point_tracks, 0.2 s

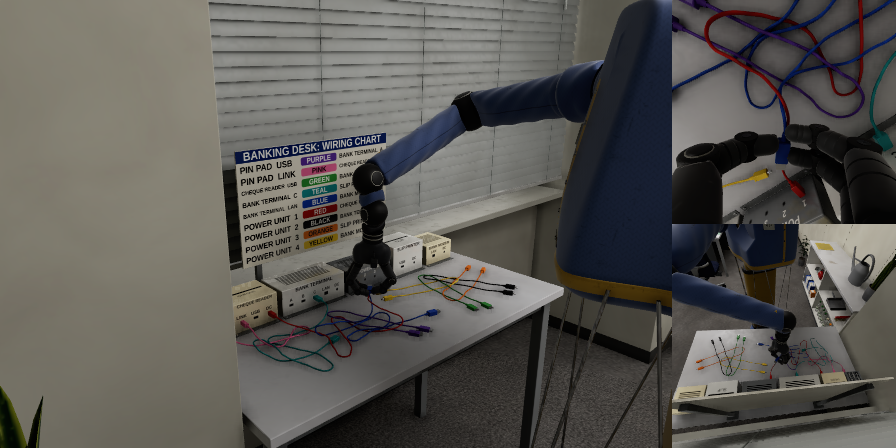R 101 207 1594, -3 91 41, -100 -4 3, 7, tips 0 -17 158, 15 10 159, -15 15 160. Camera 721, -2 -96 -29
0: (370.4, 256.5, 1.544)
1: (372.8, 291.8, 1.593)
2: (363.9, 291.4, 1.594)
3: (0.000, -0.017, 0.158)
4: (0.015, 0.010, 0.159)
5: (-0.015, 0.015, 0.160)

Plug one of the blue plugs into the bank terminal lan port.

0: (360.9, 257.1, 1.546)
1: (360.9, 292.2, 1.596)
2: (354.6, 292.7, 1.591)
3: (0.000, -0.003, 0.150)
4: (0.015, -0.001, 0.154)
5: (-0.015, 0.001, 0.153)
